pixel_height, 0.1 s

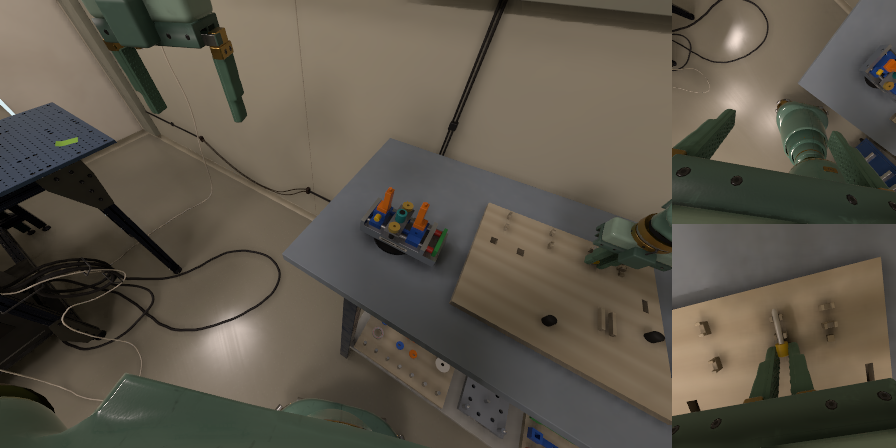R 586 477 273, 12 98 17, 83 0 -56, 12. L -186 155 323, 0 100 0, 98 0 -19, 110. Base. Camera 513, 0 78 62, 100 0 0

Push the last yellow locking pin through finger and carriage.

R599259042500500500488 B500500500
